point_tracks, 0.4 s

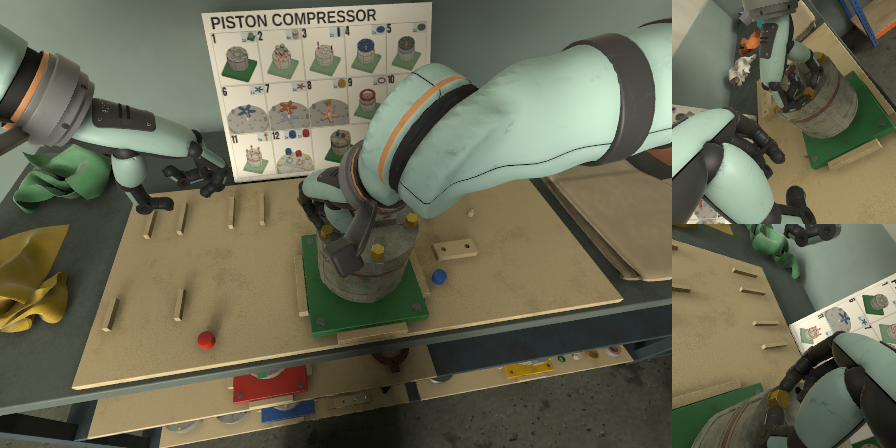R -10 11 371, 0 63 78, -65 -59 48, 7, tips 14 24 90, 15 52 91, 5 37 59. L -150 -22 319, -1 63 78, -89 35 -29, 15, tips 14 -20 91, 14 -58 91, 5 -37 62. Base. Head -1 37. Camera 459, 0 -63 -78
0: (323.2, 150.9, 0.278)
1: (333.9, 239.2, 0.364)
2: (319.4, 225.6, 0.377)
3: (0.014, 0.024, 0.090)
4: (0.015, 0.052, 0.091)
5: (0.005, 0.037, 0.059)
10: (129.8, 88.5, 0.226)
11: (171.4, 206.9, 0.314)
12: (206.1, 195.9, 0.324)
13: (0.014, -0.020, 0.091)
14: (0.014, -0.058, 0.091)
15: (0.005, -0.037, 0.062)
base: (0.000, 0.000, 0.000)
head: (-0.017, 0.646)

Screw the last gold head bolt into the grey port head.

0: (322.5, 150.3, 0.278)
1: (334.8, 232.9, 0.370)
2: (315.8, 230.0, 0.372)
3: (0.015, 0.028, 0.090)
4: (0.014, 0.052, 0.091)
5: (0.005, 0.037, 0.063)
10: (129.9, 88.4, 0.225)
11: (171.4, 207.0, 0.314)
12: (206.3, 195.9, 0.324)
